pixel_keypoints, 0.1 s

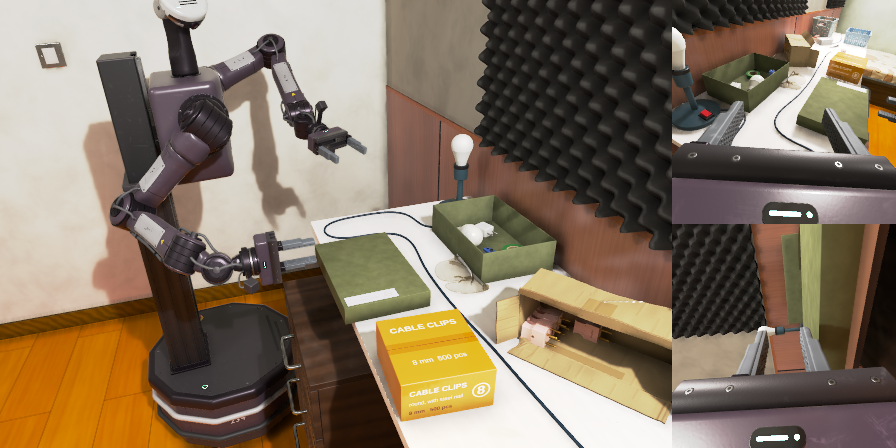R -59 62 1126, 97 -17 19, 6 89 45, 36. L 36 -194 1370, 63 49 -60, -78 33 -54, 90. Camera 1388, -7 -89 -45

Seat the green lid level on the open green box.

R422556503472520498475562506 L486369500
